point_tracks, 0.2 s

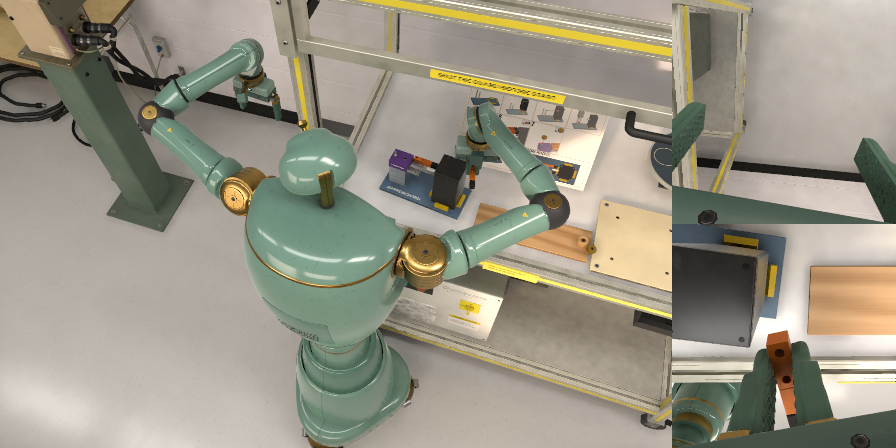R 386 -153 1652, 7 53 84, 99 7 -13, 13. L -222 -334 1715, 7 54 84, -89 -35 29, 110. Base. Camera 1539, -7 -54 -84
0: (477.2, 141.4, 1.551)
1: (465.6, 168.6, 1.654)
2: (477.6, 169.4, 1.650)
10: (251.8, 78.7, 1.614)
11: (240.8, 102.8, 1.734)
12: (278.6, 115.6, 1.696)
base: (0.000, 0.000, 0.000)

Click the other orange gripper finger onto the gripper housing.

0: (452.9, 136.7, 1.564)
1: (444.4, 165.6, 1.664)
2: (453.1, 163.0, 1.667)
10: (251.7, 78.7, 1.615)
11: (240.7, 102.7, 1.735)
12: (278.5, 115.5, 1.697)
